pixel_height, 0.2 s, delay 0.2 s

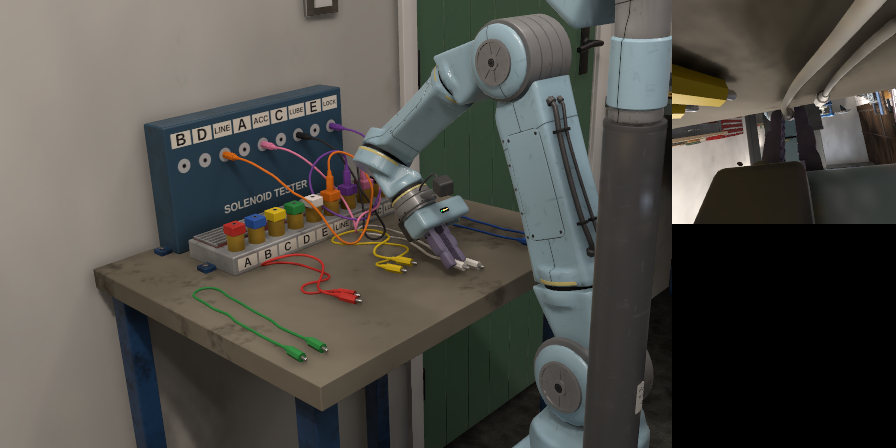R 149 479 1125, 47 71 -52, 75 0 66, 11. Camera 504, -2 34 94, 100 5 0

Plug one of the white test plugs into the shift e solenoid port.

R434226078536533508495
